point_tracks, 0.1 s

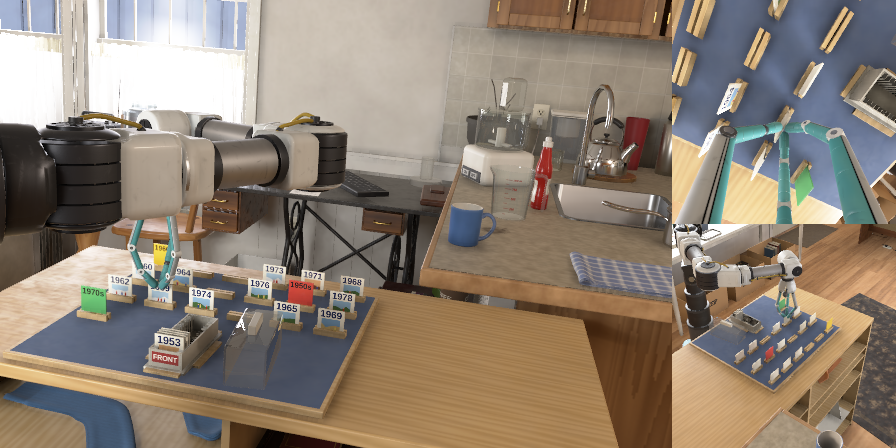R -338 111 1365, -7 96 26, -23 24 -94, 5, tips 0 -10 200, 6 4 200, -8 5 199. Base. Camera 561, 8 -96 -27
0: (160.0, 220.5, 1.333)
1: (162.2, 278.7, 1.376)
2: (156.3, 282.7, 1.353)
3: (0.000, -0.010, 0.200)
4: (0.006, 0.004, 0.200)
5: (-0.008, 0.005, 0.199)
base: (0.000, 0.000, 0.000)

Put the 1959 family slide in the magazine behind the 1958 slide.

0: (160.0, 217.4, 1.332)
1: (161.7, 276.2, 1.373)
2: (156.9, 279.4, 1.354)
3: (0.000, -0.004, 0.198)
4: (0.003, 0.001, 0.198)
5: (-0.003, 0.002, 0.198)
